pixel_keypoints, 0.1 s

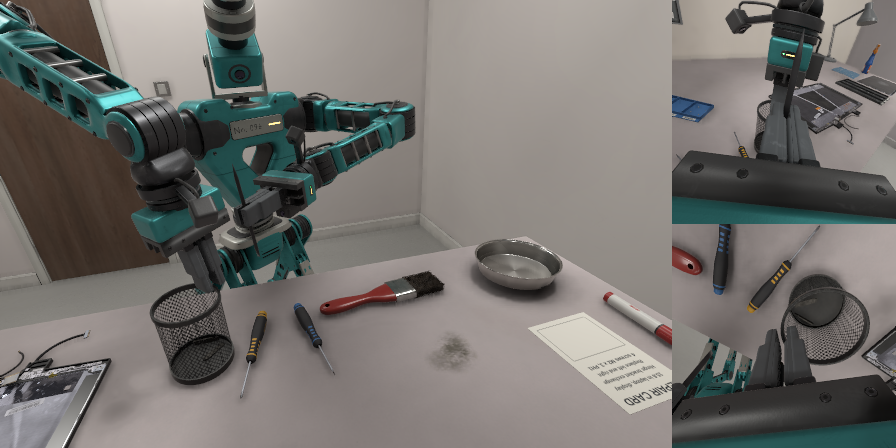R -178 76 475, 14 86 49, -58 47 -66, 9. L -137 -15 520, -50 46 -73, -86 -16 49, 5. Camera 369, -7 -91 -41

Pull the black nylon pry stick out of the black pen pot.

R342464502379571496367584508 L456440500
